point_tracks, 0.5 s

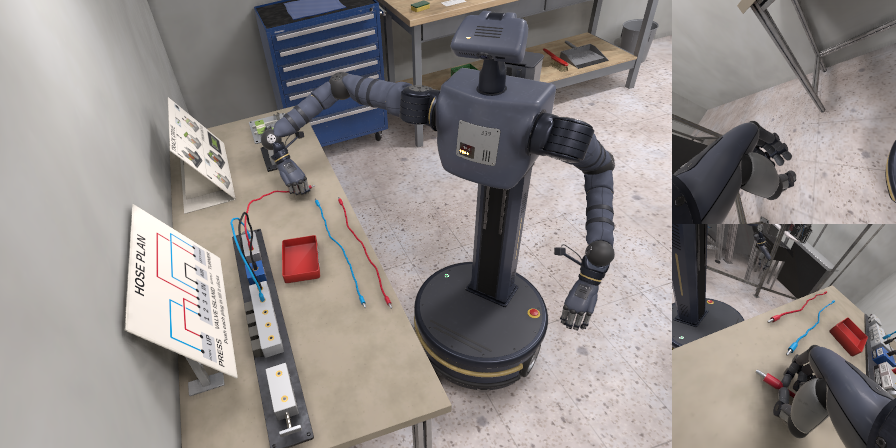R -118 -114 1800, 21 70 68, 54 50 -68, 0, tips 18 37 105, 20 52 106, 6 43 71, -10 40 64, -21 40 57. L 698 284 1483, 13 74 66, 61 -58 53, 15, tips 15 -32 124, 21 -62 125, 4 -62 126, -12 -63 122, -28 -65 109. Base. Camera 1936, -13 -74 -66
0: (293.8, 166.0, 1.718)
1: (301.2, 190.4, 1.806)
2: (303.9, 192.9, 1.793)
3: (0.018, 0.037, 0.105)
4: (0.020, 0.052, 0.106)
5: (0.006, 0.043, 0.071)
6: (-0.010, 0.040, 0.064)
7: (-0.021, 0.040, 0.057)
10: (575.4, 291.6, 1.404)
11: (570.0, 313.7, 1.492)
12: (565.8, 321.7, 1.473)
13: (0.015, -0.032, 0.124)
14: (0.021, -0.062, 0.125)
15: (0.004, -0.062, 0.126)
16: (-0.012, -0.063, 0.122)
17: (-0.028, -0.065, 0.109)
base: (0.000, 0.000, 0.000)

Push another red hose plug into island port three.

0: (296.0, 158.1, 1.647)
1: (300.2, 185.7, 1.732)
2: (302.6, 188.5, 1.717)
3: (0.019, 0.048, 0.101)
4: (0.021, 0.042, 0.102)
5: (0.006, 0.043, 0.066)
6: (-0.010, 0.040, 0.059)
7: (-0.021, 0.040, 0.053)
10: (575.3, 291.6, 1.404)
11: (570.0, 313.7, 1.492)
12: (565.7, 321.7, 1.473)
13: (0.015, -0.031, 0.125)
16: (-0.013, -0.063, 0.122)
